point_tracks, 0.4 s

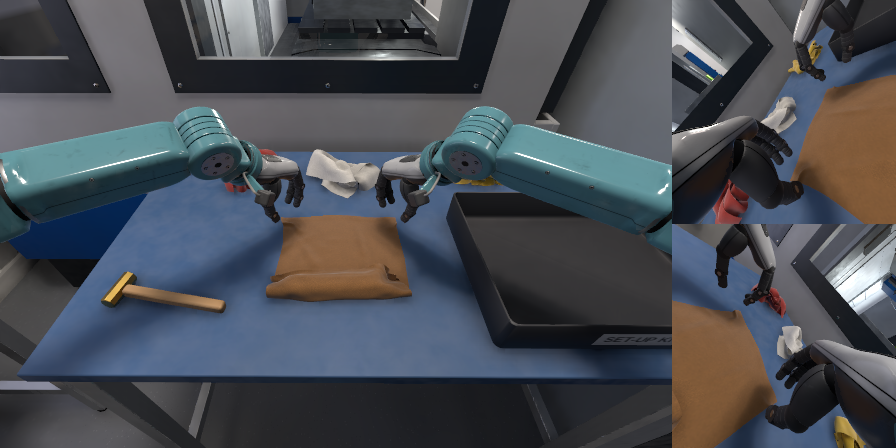R 112 -30 592, 1 67 74, -52 -63 58, 37, tips 13 21 123, 23 74 127, 3 72 126. L -97 -31 593, -1 67 75, -51 64 -57, 37, tips 14 -20 123, 23 -73 127, 3 -72 126. Base. Head 0 43. Camera 458, 0 -73 -68
0: (403.8, 154.3, 0.502)
1: (403.8, 216.5, 0.575)
2: (384.9, 198.2, 0.608)
3: (0.013, 0.021, 0.123)
4: (0.023, 0.074, 0.127)
5: (0.003, 0.072, 0.126)
10: (275.5, 154.1, 0.504)
11: (274.6, 216.1, 0.577)
12: (292.9, 197.8, 0.610)
13: (0.014, -0.020, 0.123)
14: (0.023, -0.073, 0.127)
15: (0.003, -0.072, 0.126)
base: (0.000, 0.000, 0.000)
head: (-0.001, 0.749)

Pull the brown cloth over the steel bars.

0: (400.1, 155.2, 0.524)
1: (397.6, 217.5, 0.591)
2: (386.1, 198.8, 0.629)
3: (0.014, 0.021, 0.124)
4: (0.022, 0.072, 0.126)
5: (0.003, 0.072, 0.125)
10: (277.4, 155.1, 0.525)
11: (279.4, 217.2, 0.592)
12: (290.4, 198.6, 0.630)
13: (0.014, -0.022, 0.124)
14: (0.021, -0.072, 0.126)
15: (0.004, -0.072, 0.125)
head: (-0.003, 0.749)
